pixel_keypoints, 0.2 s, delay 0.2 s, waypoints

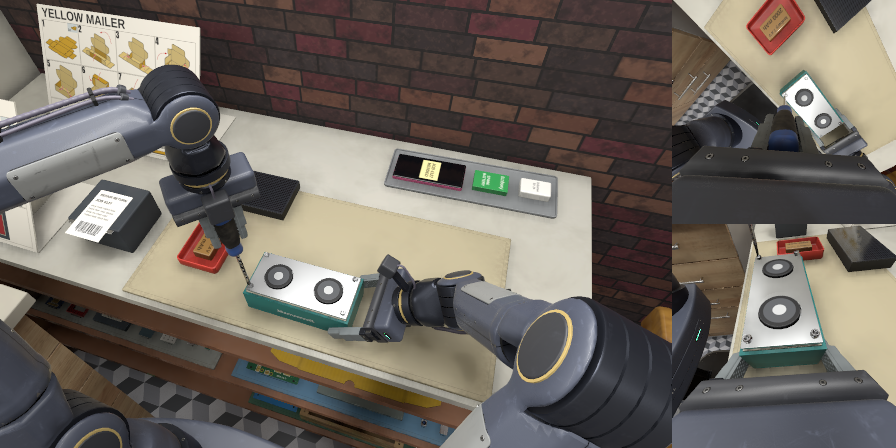R 17 146 794, -74 16 65, 33 -75 57, 90. L -156 14 655, 4 61 79, 91 -36 23, 29. Base. Camera 1542, -4 -61 -79

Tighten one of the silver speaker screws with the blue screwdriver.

R566618501500660504517588497 L372426497397506498391521497 B500500500
